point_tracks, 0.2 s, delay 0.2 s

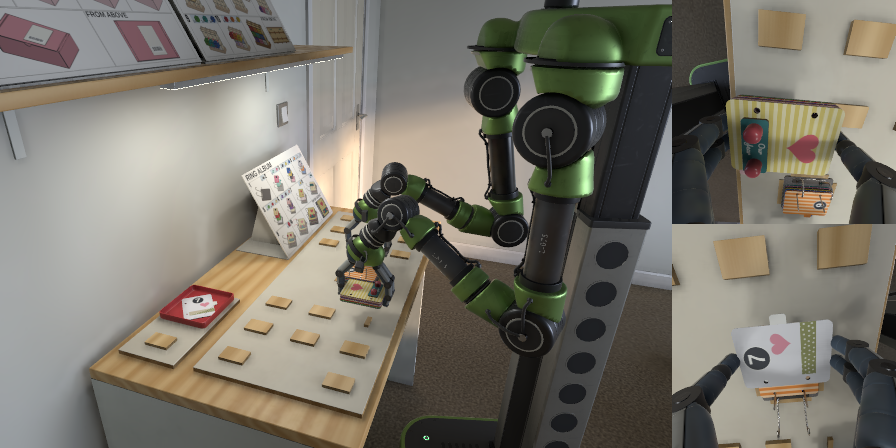R 93 70 1375, 0 92 40, 94 14 -31, 98, tips 0 -57 145, 12 58 147, -12 58 147. L 68 170 1110, -1 92 40, -94 -15 30, 97, tips 0 57 146, 12 -57 146, -12 -57 146. Base. Camera 1515, 1 -92 -40
0: (367.3, 209.3, 1.327)
1: (347.4, 243.3, 1.393)
2: (385.2, 249.4, 1.357)
3: (0.000, -0.057, 0.145)
4: (0.012, 0.058, 0.147)
5: (-0.012, 0.058, 0.147)
10: (364.8, 248.7, 1.062)
11: (340.2, 288.3, 1.128)
12: (386.4, 297.5, 1.092)
13: (0.000, 0.057, 0.146)
14: (0.012, -0.057, 0.146)
15: (-0.012, -0.057, 0.146)
base: (0.000, 0.000, 0.000)

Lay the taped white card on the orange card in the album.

0: (366.7, 210.0, 1.320)
1: (349.0, 244.6, 1.384)
2: (382.2, 250.0, 1.352)
3: (0.000, -0.052, 0.146)
4: (0.012, 0.052, 0.147)
5: (-0.012, 0.053, 0.147)
10: (364.8, 248.6, 1.061)
11: (343.1, 288.8, 1.125)
12: (383.4, 296.8, 1.094)
13: (0.000, 0.048, 0.147)
14: (0.012, -0.048, 0.147)
15: (-0.012, -0.049, 0.148)
